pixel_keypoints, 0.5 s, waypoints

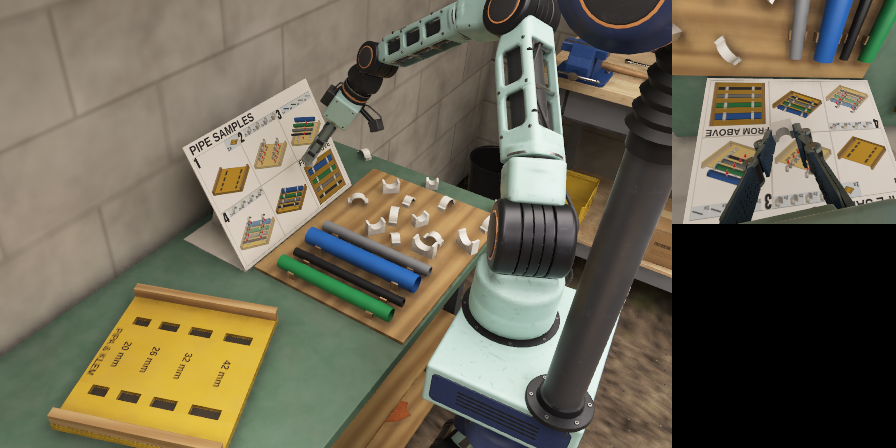R -53 -168 1460, -49 58 65, -30 58 -75, 31. Base. Camera 943, 2 -79 -61

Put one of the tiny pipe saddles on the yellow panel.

R448383416420443401422459403 B500500500
